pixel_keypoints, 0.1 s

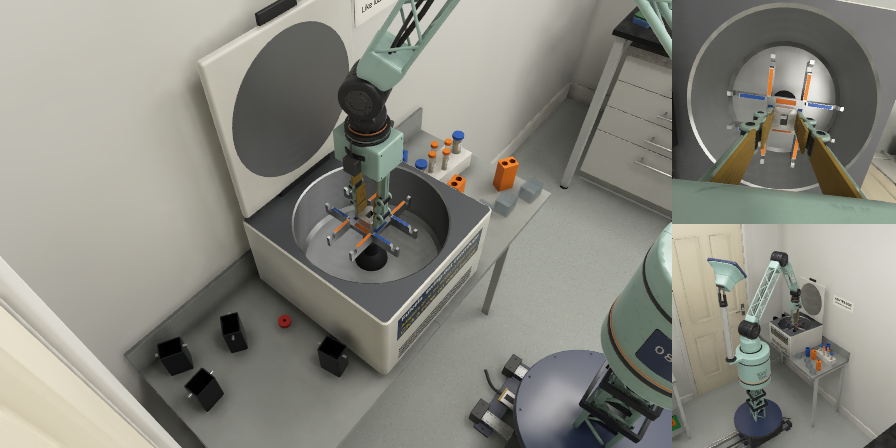R 78 -27 1189, 7 64 77, 74 48 -47, 41. Base. Camera 1167, -6 -64 -77

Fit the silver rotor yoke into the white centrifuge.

R533432508524478506542493510 B500500500
